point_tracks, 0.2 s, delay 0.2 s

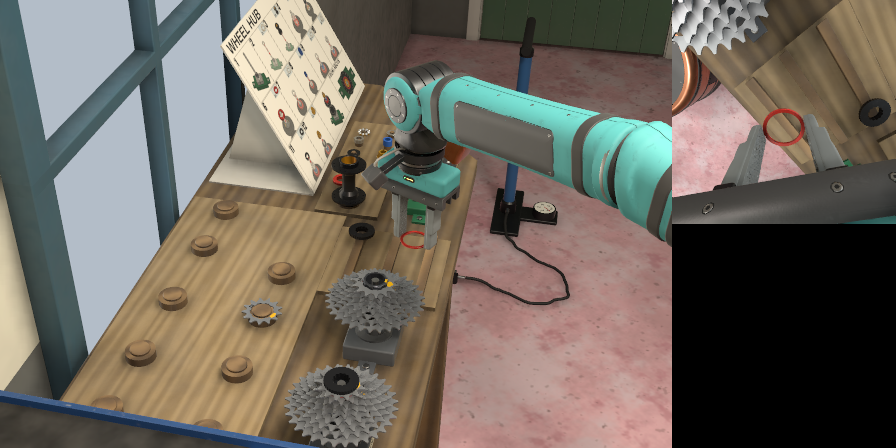R 116 14 1405, 0 82 57, -80 -34 50, 42. Base. Camera 896, 0 -82 -57
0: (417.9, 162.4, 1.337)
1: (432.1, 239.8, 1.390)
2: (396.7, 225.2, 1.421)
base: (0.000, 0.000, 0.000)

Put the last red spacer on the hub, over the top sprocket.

0: (402.1, 165.6, 1.271)
1: (415.8, 242.5, 1.332)
2: (381.4, 236.0, 1.345)
